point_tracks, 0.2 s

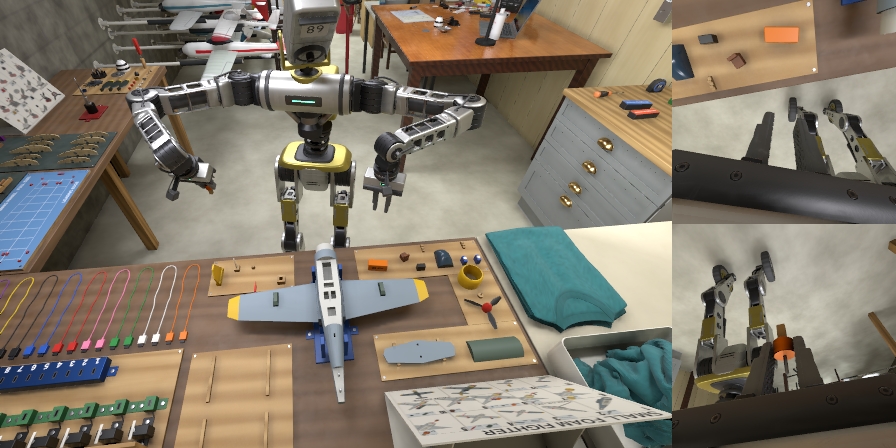R -400 -122 1012, 6 24 97, -99 -10 9, 23. L 136 -52 979, 0 69 73, -95 -22 20, 24. Base. Camera 851, 0 -69 -72
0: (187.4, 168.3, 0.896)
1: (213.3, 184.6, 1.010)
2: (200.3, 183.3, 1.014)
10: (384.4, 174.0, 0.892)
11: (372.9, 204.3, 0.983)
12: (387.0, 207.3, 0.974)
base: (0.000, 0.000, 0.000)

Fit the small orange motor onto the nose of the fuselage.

0: (187.1, 168.1, 0.896)
1: (209.7, 184.1, 1.012)
2: (203.6, 183.6, 1.013)
10: (384.2, 174.0, 0.892)
11: (372.8, 204.2, 0.983)
12: (386.9, 207.2, 0.974)
base: (0.000, 0.000, 0.046)
